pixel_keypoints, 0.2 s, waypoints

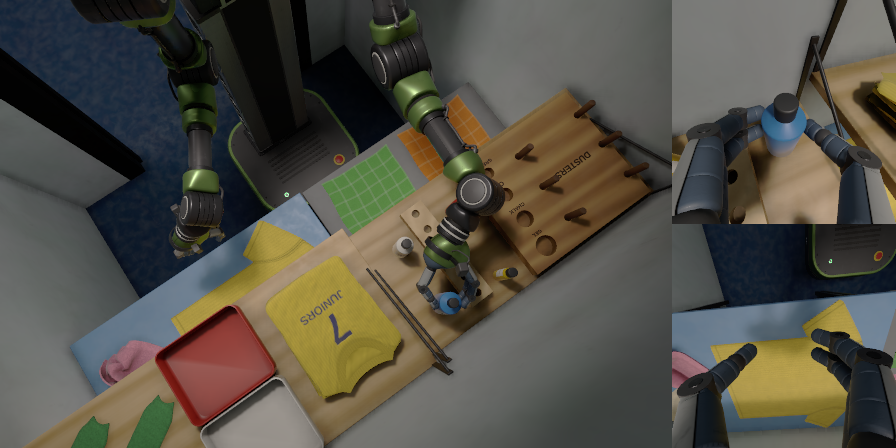R -347 49 1188, 0 18 98, 82 -56 10, 60, tips 0 -39 145, 12 38 146, -12 38 146. L 234 159 943, 14 91 40, -99 16 -3, 40, tips 0 28 145, 12 -28 147, -12 -28 147. Base. Camera 1376, 0 -19 -98

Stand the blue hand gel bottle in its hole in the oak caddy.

R353515500356537500379515500t500500500i500500500m500500500 L623502427620589431642580432t500485496i500512497m500513497
